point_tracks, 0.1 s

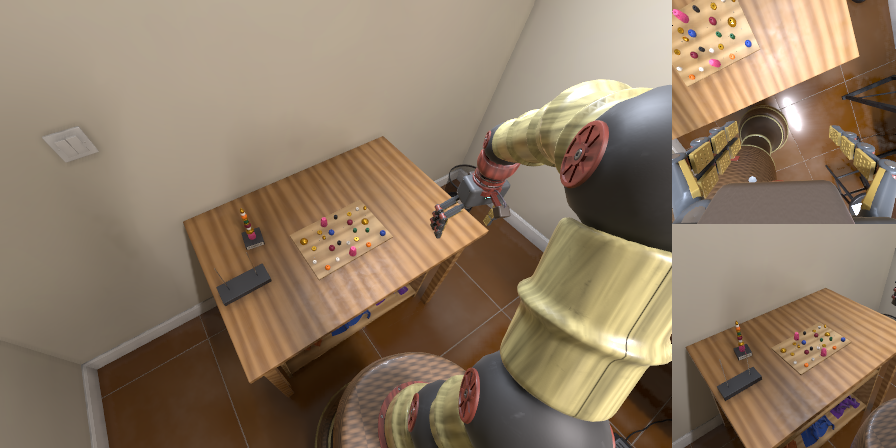R 331 9 807, 1 59 81, 98 -16 11, 132. Base. Camera 978, 0 -58 -81
0: (476.6, 196.7, 0.710)
1: (432.7, 231.1, 0.799)
2: (486.5, 222.1, 0.815)
base: (0.000, 0.000, 0.000)

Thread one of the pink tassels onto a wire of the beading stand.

0: (453.0, 186.8, 0.718)
1: (411.9, 221.9, 0.807)
2: (465.1, 212.6, 0.825)
